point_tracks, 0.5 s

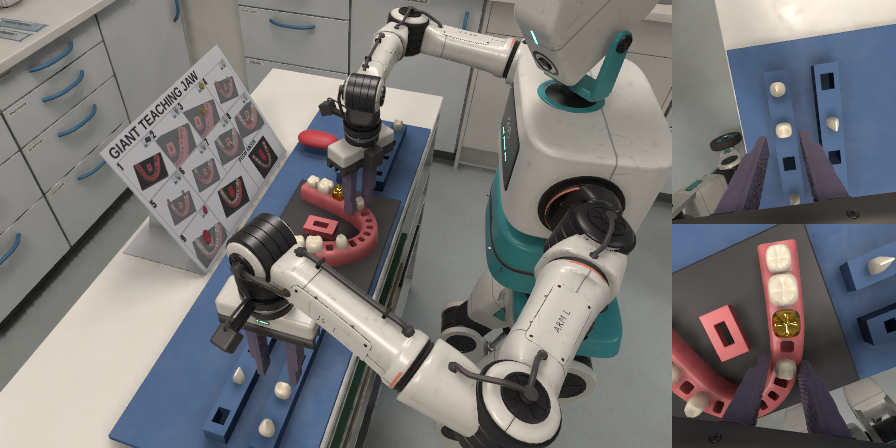R 46 -42 1078, -1 70 71, 76 -46 46, 36. L -82 210 755, 0 71 70, -95 -22 22, 38. Base. Camera 799, 0 -71 -70
0: (359.6, 156.3, 0.992)
1: (347.1, 208.6, 1.065)
2: (367.2, 196.6, 1.091)
10: (271.6, 320.0, 0.671)
11: (260.1, 362.5, 0.762)
12: (297.3, 373.9, 0.749)
base: (0.000, 0.000, 0.000)

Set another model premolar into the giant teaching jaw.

0: (360.8, 147.7, 0.981)
1: (347.5, 201.4, 1.052)
2: (368.8, 189.0, 1.079)
10: (271.7, 319.8, 0.671)
11: (260.1, 362.3, 0.762)
12: (297.4, 373.7, 0.749)
